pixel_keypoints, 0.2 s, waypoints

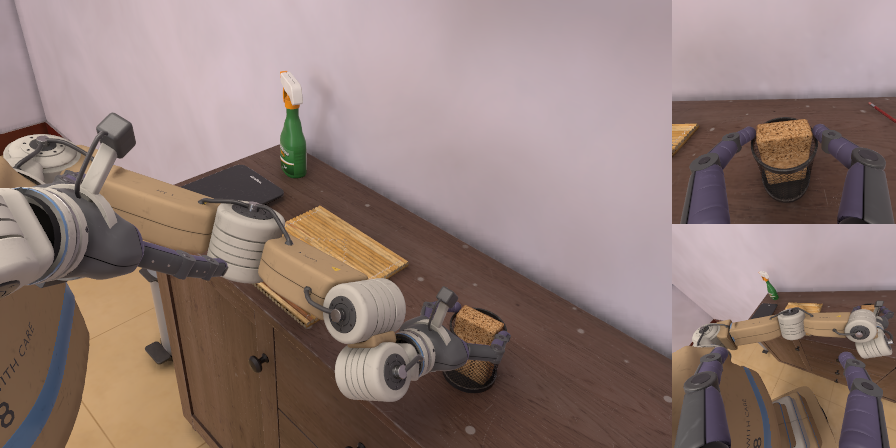R -169 1 546, 12 -4 99, 85 52 -8, 126, tips 0 -74 146, 0 74 147. L 201 141 882, 67 -12 73, 70 42 -58, 66, tips 0 41 146, 0 -41 147. Camera 729, 2 -82 -57

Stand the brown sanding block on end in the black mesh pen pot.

R237510500243437500379563500 L592672494667665491613614498t500506500i500494500
